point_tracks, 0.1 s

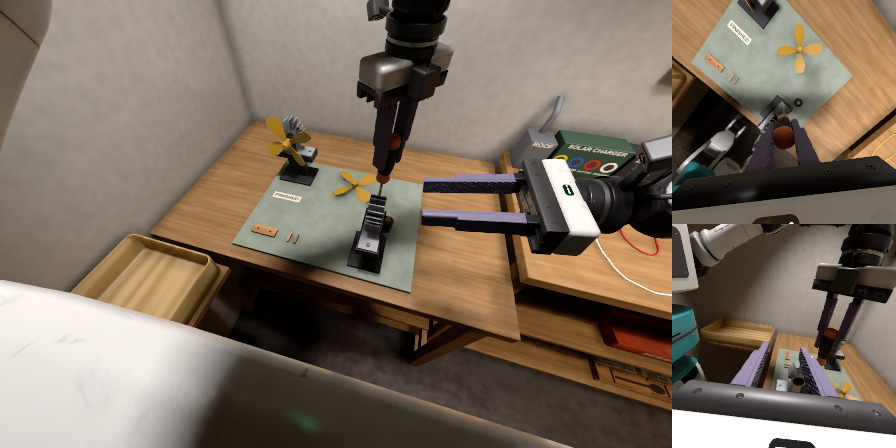R 141 -35 353, -94 -6 33, 25 -78 58, 56. L 95 -122 437, 0 60 80, 82 -45 34, 28. Base. Head 15 53. Camera 555, 0 -60 -80
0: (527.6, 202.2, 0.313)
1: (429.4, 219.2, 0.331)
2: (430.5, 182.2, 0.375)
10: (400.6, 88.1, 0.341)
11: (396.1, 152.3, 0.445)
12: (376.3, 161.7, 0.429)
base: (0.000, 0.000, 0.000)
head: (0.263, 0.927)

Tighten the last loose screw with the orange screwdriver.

0: (527.5, 202.1, 0.313)
1: (429.4, 219.1, 0.331)
2: (430.5, 182.2, 0.375)
10: (399.8, 89.5, 0.343)
11: (395.9, 157.1, 0.440)
12: (375.4, 158.6, 0.437)
